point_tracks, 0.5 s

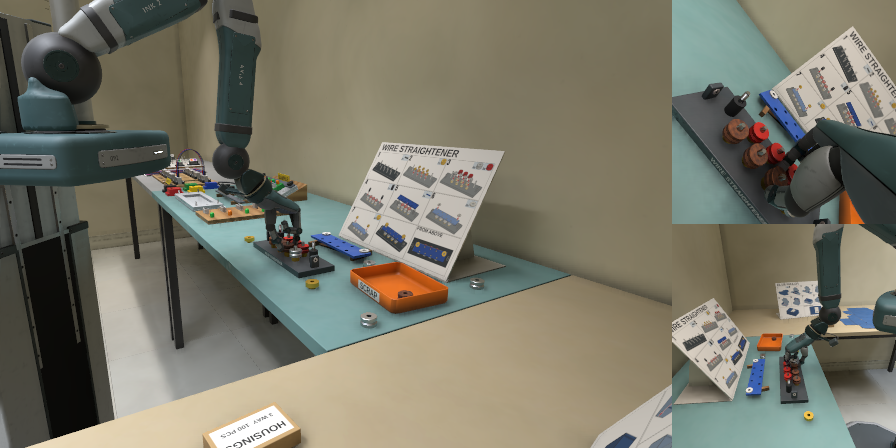R -115 47 1006, 11 98 18, 80 -19 57, 10, tips 15 30 124, 16 66 125, 7 43 67. Base. Camera 331, 0 -97 -24
0: (279.5, 192.6, 0.985)
1: (280.6, 244.5, 0.998)
2: (291.6, 241.8, 1.015)
3: (0.015, 0.030, 0.124)
4: (0.016, 0.066, 0.125)
5: (0.007, 0.043, 0.067)
base: (0.000, 0.000, 0.000)

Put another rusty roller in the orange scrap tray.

0: (278.8, 178.5, 0.978)
1: (281.9, 230.5, 0.993)
2: (289.2, 228.8, 1.005)
3: (0.018, 0.052, 0.116)
4: (0.019, 0.044, 0.118)
5: (0.007, 0.044, 0.063)
